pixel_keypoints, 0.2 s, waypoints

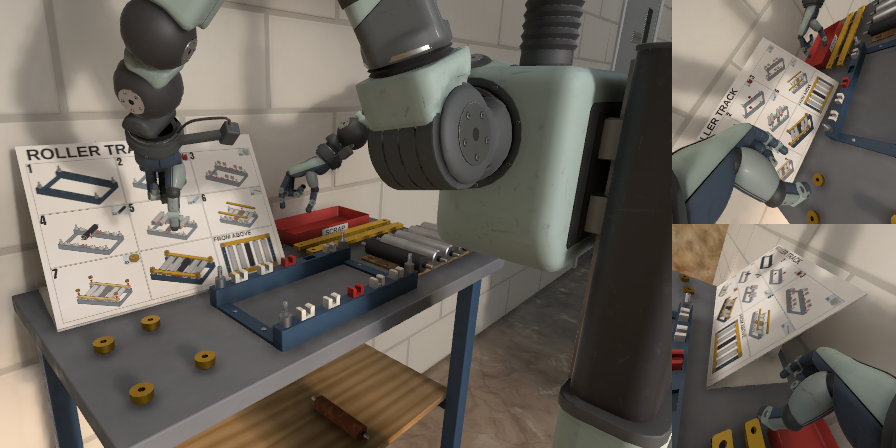R -88 -40 1004, -16 99 4, -98 -16 6, 29, tips 13 11 104, 12 68 105, 5 37 62, -8 34 56. L -226 -11 639, -2 95 30, 34 29 -90, 29, tips 13 -11 104, 12 -67 105, 5 -37 62, -8 -34 55. Base. Camera 375, 2 -96 -29

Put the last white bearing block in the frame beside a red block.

R453387536452468536429460545t500499500i500500500m500499500r500500500 L330357500339494500338480500t500501500i500500500m500500499r500500499 B500500500
